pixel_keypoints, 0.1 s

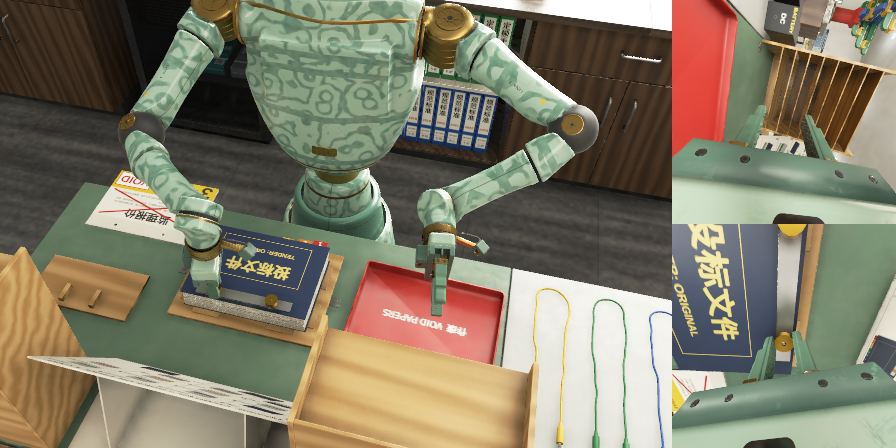R -244 125 1314, 0 66 75, 2 75 -66, 25. L 189 147 1208, -10 86 -50, -3 -50 -87, 50. Base. Camera 1147, 0 -66 -75

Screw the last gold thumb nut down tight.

R371534501381574503378607498 L602532500 B500500500
